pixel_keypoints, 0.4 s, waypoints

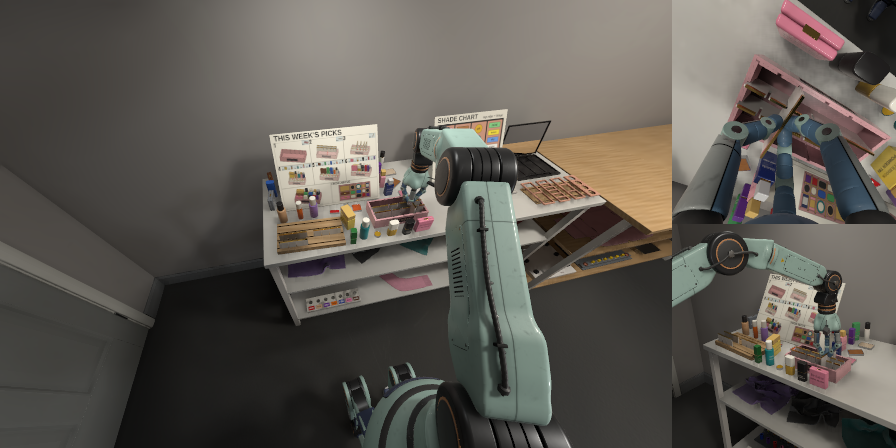R 291 -94 880, 5 64 76, -98 19 -10, 1, tips 0 -10 146, 6 4 146, -6 4 146. Base. Camera 693, 0 -64 -77

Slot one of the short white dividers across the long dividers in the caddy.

R579429507573465505571466507t500503499i497499499m503498498
